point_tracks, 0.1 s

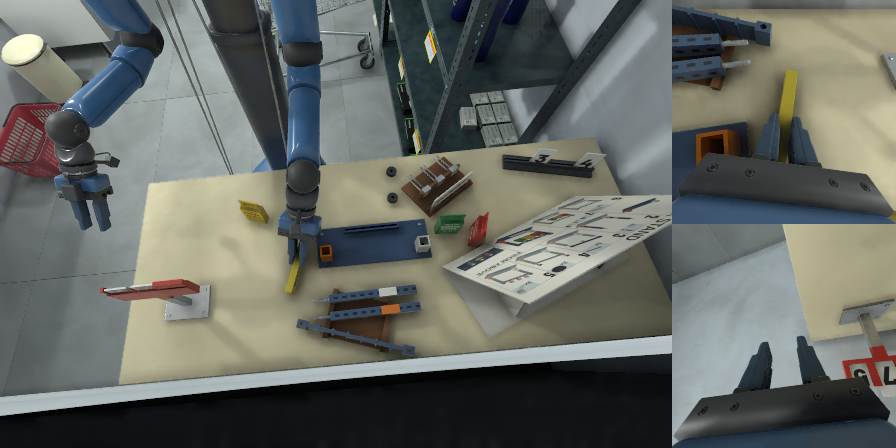R -580 0 810, -5 90 44, 100 7 -2, 36. L -97 89 855, -11 87 47, -97 -20 15, 17. Base. Camera 848, -6 -38 -92
0: (80.6, 175.3, 0.757)
1: (82.9, 222.3, 0.810)
2: (105.9, 224.0, 0.809)
10: (299.5, 216.4, 0.798)
11: (289.8, 256.5, 0.858)
12: (303.8, 259.6, 0.852)
base: (0.000, 0.000, 0.000)

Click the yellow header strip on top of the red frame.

0: (80.5, 175.3, 0.757)
1: (82.8, 222.3, 0.810)
2: (105.8, 224.0, 0.809)
10: (299.3, 216.2, 0.798)
11: (293.0, 257.2, 0.856)
12: (300.5, 258.8, 0.853)
